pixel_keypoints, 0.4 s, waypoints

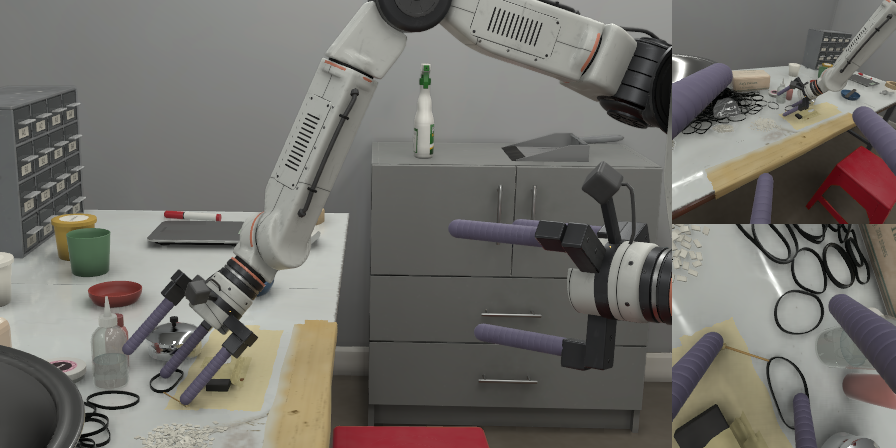R -243 206 1317, -65 75 -14, -64 -63 -45, 103. L 147 37 894, -77 -8 63, 58 -50 64, 116. Camera 544, 0 -97 -24

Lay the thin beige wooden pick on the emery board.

R384623495362761497292683490 L773581499
